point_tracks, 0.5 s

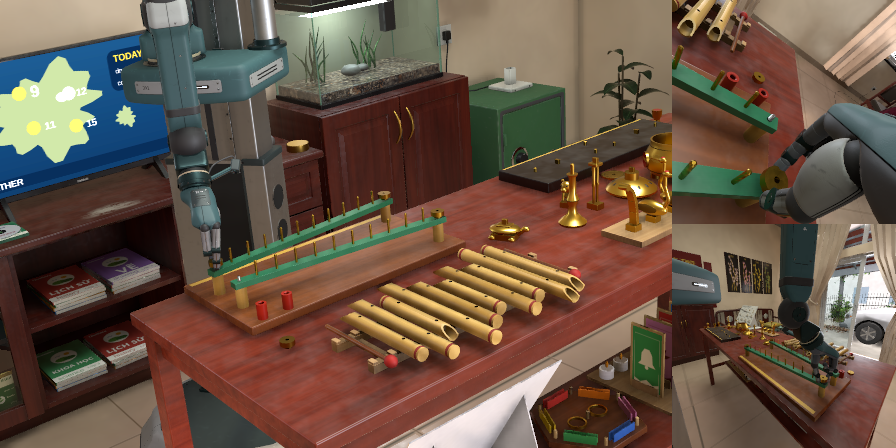R -230 66 1789, 10 93 35, 19 33 -92, 10, tips 13 30 125, 16 65 126, 6 44 70. Base. Camera 1551, -10 -93 -36
0: (204.6, 198.6, 1.746)
1: (213.4, 255.1, 1.803)
2: (214.4, 260.9, 1.775)
3: (0.013, 0.030, 0.125)
4: (0.016, 0.065, 0.126)
5: (0.006, 0.044, 0.070)
base: (0.000, 0.000, 0.000)

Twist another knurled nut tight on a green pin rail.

0: (204.6, 198.4, 1.747)
1: (213.2, 254.1, 1.806)
2: (214.5, 261.3, 1.772)
3: (0.007, 0.026, 0.125)
4: (0.023, 0.070, 0.126)
5: (0.006, 0.044, 0.069)
